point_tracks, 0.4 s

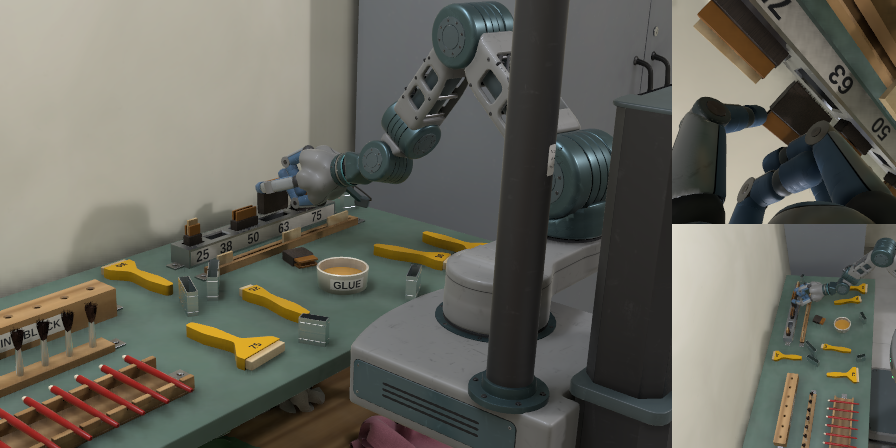R -109 -77 1792, -74 10 67, -63 24 -74, 56, tips 0 -38 157, -15 0 128, 0 36 159, 23 0 97. Base. Camera 615, 2 -95 -33
0: (323.8, 173.0, 1.712)
1: (290.4, 177.8, 1.820)
2: (262.9, 186.1, 1.765)
3: (0.000, -0.038, 0.157)
4: (-0.015, 0.000, 0.128)
5: (0.000, 0.036, 0.159)
6: (0.023, 0.000, 0.097)
base: (0.000, 0.000, 0.000)

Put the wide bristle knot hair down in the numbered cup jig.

0: (325.9, 176.7, 1.716)
1: (288.8, 181.7, 1.817)
2: (267.3, 188.5, 1.772)
3: (0.000, -0.030, 0.154)
4: (-0.018, 0.000, 0.125)
5: (0.000, 0.023, 0.155)
6: (0.024, 0.000, 0.098)
